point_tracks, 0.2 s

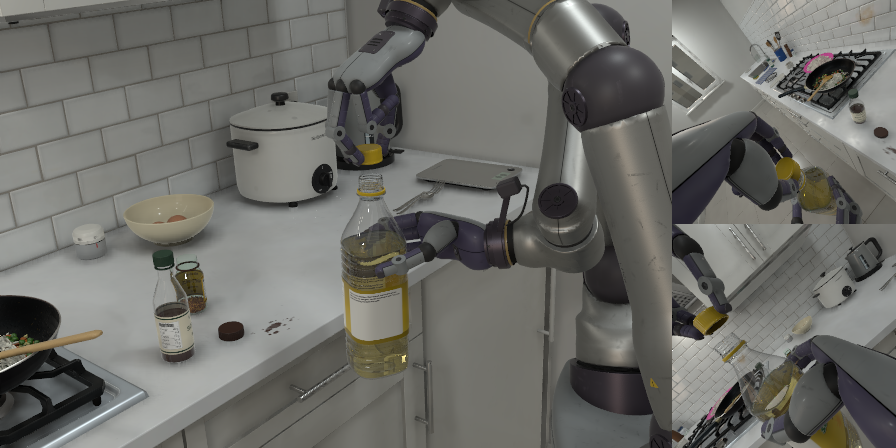R 51 42 1017, -92 36 -17, -29 -32 90, 70, tips 16 7 137, 26 93 138, 6 95 138, -16 95 134. L 38 -95 974, 7 93 36, 82 -26 51, 27, tips 16 -28 136, 24 -72 138, 6 -72 138, -11 -27 71. Camera 1505, -7 -93 -35
0: (455.0, 222.5, 1.038)
1: (385.6, 267.8, 0.976)
2: (362.3, 243.1, 1.058)
3: (0.016, 0.007, 0.137)
4: (0.026, 0.093, 0.138)
5: (0.006, 0.095, 0.138)
6: (-0.016, 0.095, 0.134)
10: (359.5, 50.8, 0.931)
11: (379.8, 143.4, 0.986)
12: (349.7, 151.1, 0.962)
13: (0.016, -0.028, 0.136)
14: (0.024, -0.072, 0.138)
15: (0.006, -0.072, 0.138)
16: (-0.011, -0.027, 0.071)

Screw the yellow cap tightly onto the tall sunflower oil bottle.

0: (455.1, 221.5, 1.037)
1: (383.6, 264.6, 0.983)
2: (364.2, 244.0, 1.050)
3: (0.022, 0.043, 0.131)
4: (0.024, 0.074, 0.136)
5: (0.005, 0.082, 0.136)
6: (-0.016, 0.089, 0.134)
10: (359.5, 51.8, 0.930)
11: (375.3, 145.6, 0.981)
12: (354.4, 151.0, 0.964)
13: (0.020, -0.061, 0.124)
14: (0.022, -0.052, 0.131)
15: (0.005, -0.057, 0.131)
